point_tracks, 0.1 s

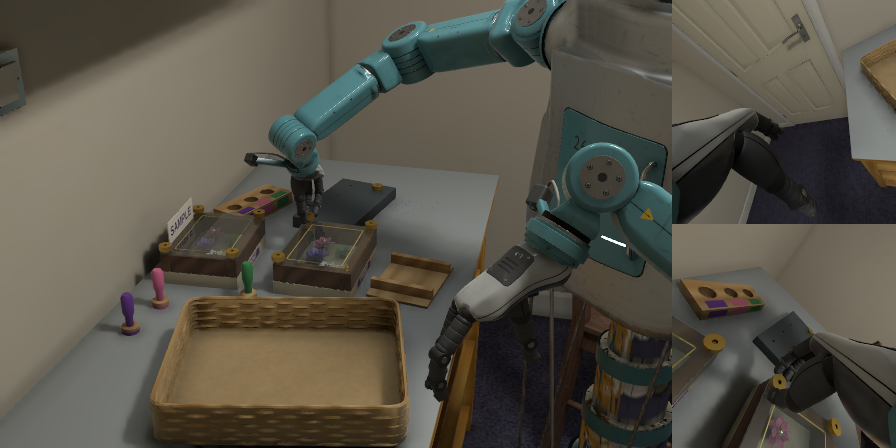R -58 -22 1676, 0 91 42, 34 -40 85, 22, tips 15 29 124, 24 65 126, 6 66 125. L 153 148 849, 1 91 42, 90 -18 39, 96, tips 15 12 123, 21 -106 124, 4 -106 125. Base. Camera 1547, -1 -91 -42
0: (305.5, 156.5, 1.625)
1: (302.7, 216.1, 1.658)
2: (310.3, 208.1, 1.693)
3: (0.015, 0.029, 0.124)
4: (0.024, 0.065, 0.126)
5: (0.006, 0.066, 0.125)
10: (492.7, 263.0, 0.798)
11: (529.8, 352.7, 0.871)
12: (435.7, 381.0, 0.826)
13: (0.015, 0.012, 0.123)
14: (0.021, -0.106, 0.124)
15: (0.004, -0.106, 0.125)
base: (0.000, 0.000, 0.000)

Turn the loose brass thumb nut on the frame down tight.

0: (306.1, 156.4, 1.625)
1: (308.5, 217.0, 1.654)
2: (305.6, 207.1, 1.698)
3: (0.015, 0.024, 0.124)
4: (0.024, 0.069, 0.126)
5: (0.006, 0.070, 0.125)
10: (492.7, 263.0, 0.798)
11: (529.8, 352.6, 0.871)
12: (435.7, 381.0, 0.826)
